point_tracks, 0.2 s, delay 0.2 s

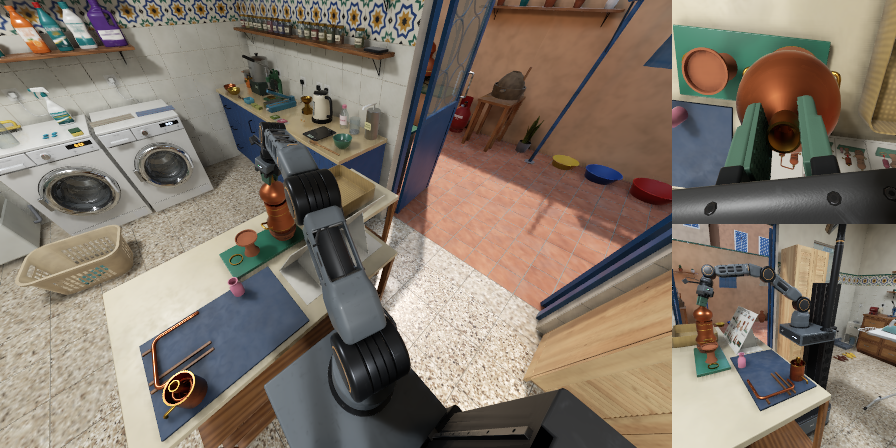R -243 -169 822, -29 52 80, 54 -60 58, 24. Base. Camera 1613, 0 -70 -72
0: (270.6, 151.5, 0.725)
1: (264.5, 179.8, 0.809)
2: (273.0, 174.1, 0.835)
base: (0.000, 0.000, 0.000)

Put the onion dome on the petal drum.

0: (271.5, 153.4, 0.729)
1: (267.6, 179.7, 0.820)
2: (271.5, 177.1, 0.832)
